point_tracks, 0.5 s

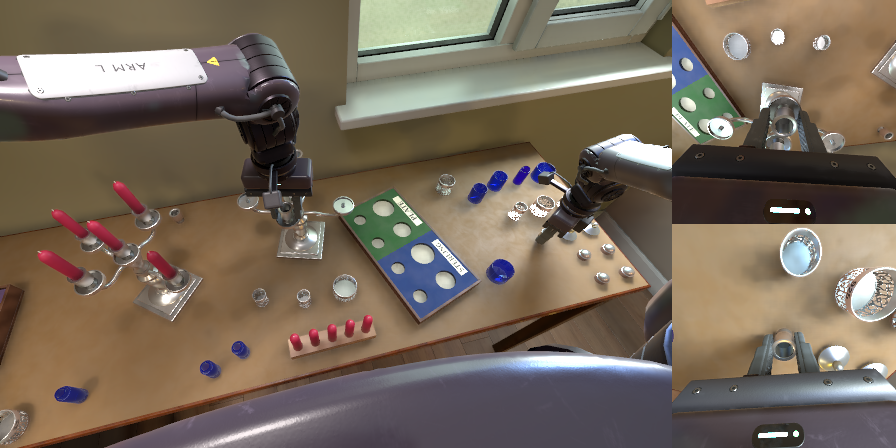R 539 29 812, 0 56 83, 73 -56 38, 25. L -95 -24 605, 0 56 83, -100 0 0, 34. Base. Camera 1499, 0 -55 -83
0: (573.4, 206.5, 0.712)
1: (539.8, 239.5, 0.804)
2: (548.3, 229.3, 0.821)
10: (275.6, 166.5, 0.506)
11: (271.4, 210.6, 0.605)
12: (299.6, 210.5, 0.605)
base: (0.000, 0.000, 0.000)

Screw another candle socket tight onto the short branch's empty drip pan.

0: (573.3, 206.6, 0.713)
1: (542.0, 236.7, 0.809)
2: (545.9, 232.1, 0.816)
10: (275.4, 166.5, 0.505)
11: (280.1, 210.2, 0.606)
12: (290.4, 211.1, 0.604)
